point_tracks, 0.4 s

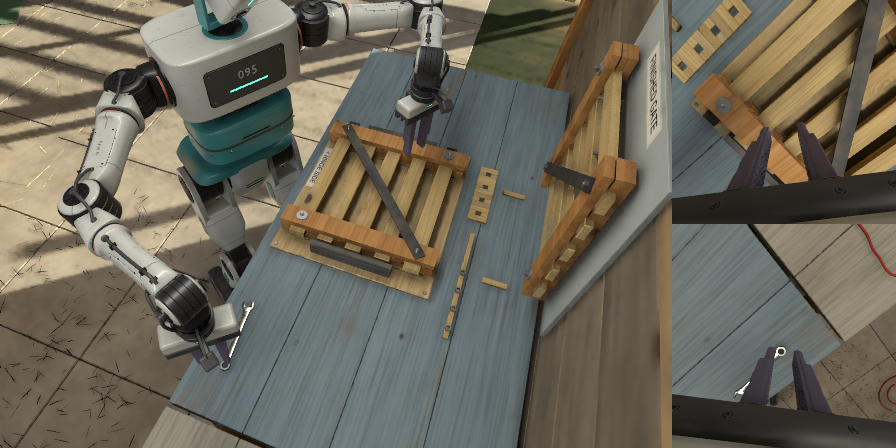R -235 267 926, 0 59 81, -94 28 -20, 26. L 208 -209 1252, 0 59 81, -81 47 -34, 38. Base. Camera 1023, 0 -58 -81
0: (201.7, 334.6, 0.828)
1: (227.0, 354.7, 0.930)
2: (204.0, 362.5, 0.921)
10: (419.8, 109.3, 1.155)
11: (404.9, 149.2, 1.242)
12: (421.4, 140.1, 1.262)
base: (0.000, 0.000, 0.000)

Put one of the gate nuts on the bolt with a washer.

0: (201.4, 334.8, 0.828)
1: (226.8, 355.1, 0.930)
2: (203.8, 362.8, 0.921)
10: (419.7, 109.3, 1.155)
11: (404.8, 149.2, 1.242)
12: (421.3, 140.0, 1.262)
base: (0.000, 0.000, 0.167)
